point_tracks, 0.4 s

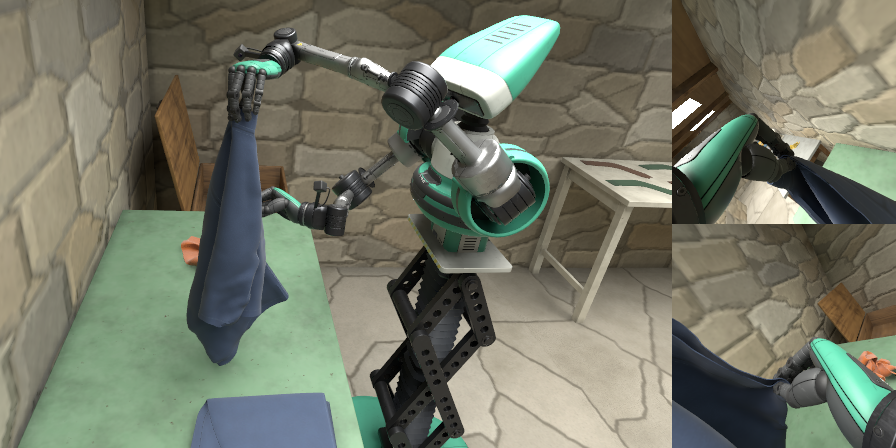R -219 -38 1214, -94 26 -20, -33 -67 67, 0, tips 15 38 125, 22 50 126, 4 48 125, -13 47 121, -28 48 109. L -193 -212 970, -21 97 -10, 33 17 93, 0, tips 16 -37 126, 21 -51 126, 7 -49 126, -12 -47 122, -28 -49 109. Base. Camera 1750, 11 -88 -47
0: (292.3, 194.7, 1.238)
1: (245.6, 209.9, 1.207)
2: (243.9, 204.5, 1.220)
3: (0.015, 0.038, 0.125)
4: (0.022, 0.050, 0.126)
5: (0.004, 0.048, 0.125)
6: (-0.013, 0.047, 0.121)
7: (-0.028, 0.048, 0.109)
10: (249.1, 55.5, 0.982)
11: (237.8, 115.7, 0.979)
12: (232.5, 111.9, 0.961)
13: (0.016, -0.037, 0.126)
14: (0.021, -0.051, 0.126)
15: (0.007, -0.049, 0.126)
16: (-0.012, -0.047, 0.122)
17: (-0.028, -0.049, 0.109)
base: (0.000, 0.000, 0.000)

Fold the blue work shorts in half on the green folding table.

0: (292.9, 177.4, 1.254)
1: (249.7, 198.9, 1.226)
2: (246.9, 193.0, 1.237)
3: (0.021, 0.077, 0.103)
4: (0.018, 0.028, 0.115)
5: (0.005, 0.037, 0.119)
10: (259.9, 62.3, 0.970)
11: (244.9, 122.8, 0.973)
12: (238.6, 119.1, 0.955)
13: (0.021, -0.080, 0.102)
14: (0.019, -0.027, 0.114)
15: (0.005, -0.037, 0.119)
